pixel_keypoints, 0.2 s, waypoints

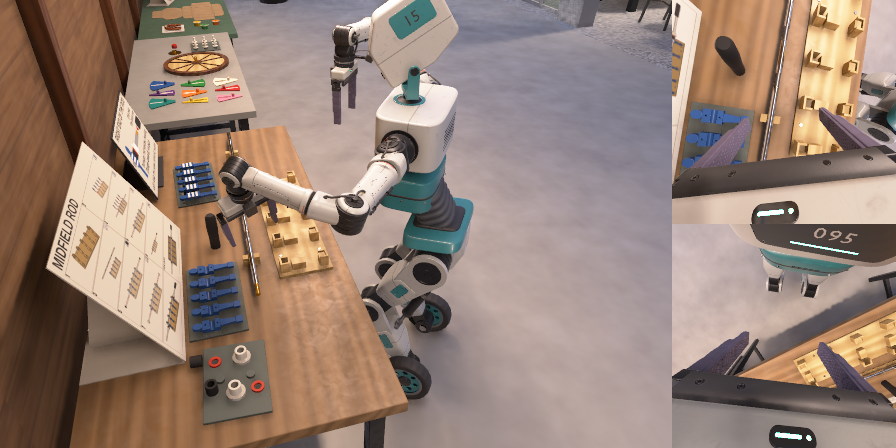R 31 -385 1775, 2 81 59, -37 55 -75, 128. L -237 16 1476, 5 56 83, 82 -49 29, 128. Base. Camera 994, -2 -81 -59

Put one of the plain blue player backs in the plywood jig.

R508282500 L405468511433486512393529503
